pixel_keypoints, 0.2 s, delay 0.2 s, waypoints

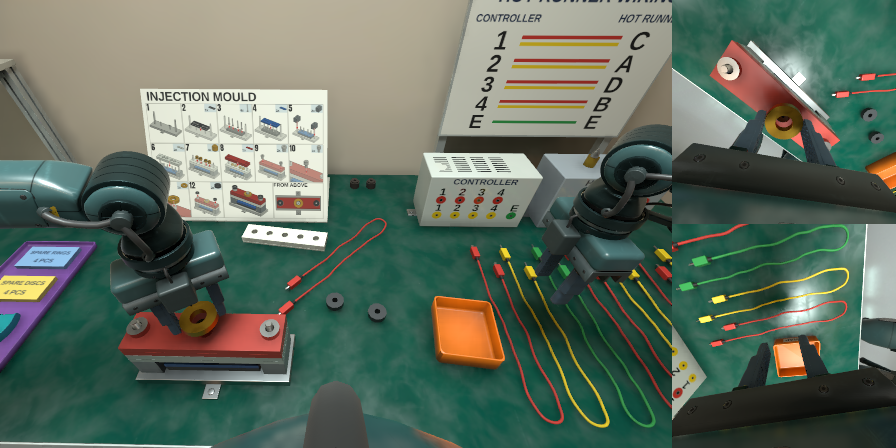R 323 87 472, 1 73 68, -1 68 -73, 40. L -190 124 435, 0 73 68, 88 -33 35, 49. Base. Head 0 43. Camera 527, 0 -73 -68

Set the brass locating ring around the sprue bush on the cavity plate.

R759497499705562499725611499 L334559527384628519342655526 B500500500
